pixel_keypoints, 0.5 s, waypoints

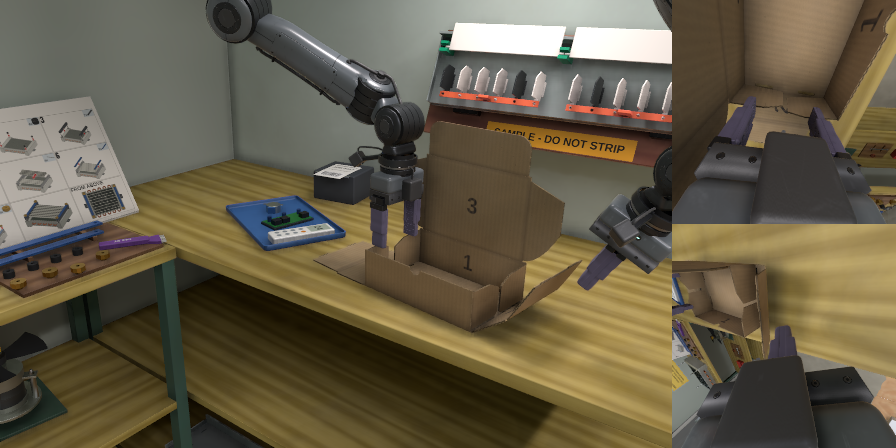R 366 78 913, -35 68 65, 73 63 -26, 0. L 111 19 1182, 0 94 35, -73 24 -64, 77. Base. Camera 512, 0 -94 -35

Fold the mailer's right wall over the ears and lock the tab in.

R793547526731609529742628525 L558427499537530498574509501
